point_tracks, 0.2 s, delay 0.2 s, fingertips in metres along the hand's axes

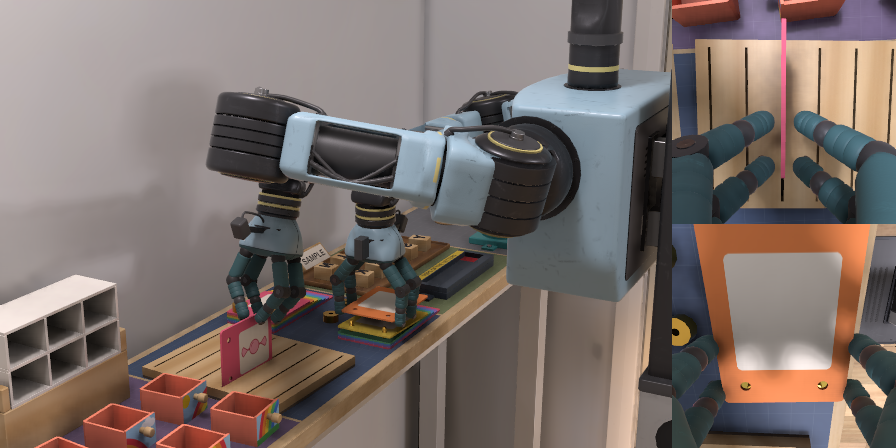R 59 126 1628, 1 96 29, 87 14 -48, 84, tips 19 -50 131, 19 50 131, -19 50 132, -19 -50 132. L -104 121 1483, -17 98 3, -83 -16 53, 12, tips 19 14 131, 19 -14 130, -19 -14 130, -19 15 130. Base. Camera 1455, -1 -96 -29
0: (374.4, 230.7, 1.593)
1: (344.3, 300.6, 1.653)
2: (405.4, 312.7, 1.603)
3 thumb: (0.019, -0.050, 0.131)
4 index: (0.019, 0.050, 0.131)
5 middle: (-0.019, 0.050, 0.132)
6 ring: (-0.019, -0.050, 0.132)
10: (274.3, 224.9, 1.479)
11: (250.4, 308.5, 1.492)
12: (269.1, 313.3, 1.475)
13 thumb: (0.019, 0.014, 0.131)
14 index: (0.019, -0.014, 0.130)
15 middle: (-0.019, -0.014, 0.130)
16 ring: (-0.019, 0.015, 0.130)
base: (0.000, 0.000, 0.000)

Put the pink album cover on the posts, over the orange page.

0: (370.7, 238.2, 1.585)
1: (344.7, 309.1, 1.641)
2: (397.1, 319.7, 1.599)
3 thumb: (0.019, -0.035, 0.132)
4 index: (0.019, 0.025, 0.131)
5 middle: (-0.019, 0.026, 0.132)
6 ring: (-0.019, -0.026, 0.132)
10: (273.7, 230.8, 1.479)
11: (252.6, 315.1, 1.489)
12: (265.3, 318.5, 1.477)
13 thumb: (0.019, 0.008, 0.131)
14 index: (0.019, -0.009, 0.131)
15 middle: (-0.019, -0.009, 0.131)
16 ring: (-0.019, 0.009, 0.131)
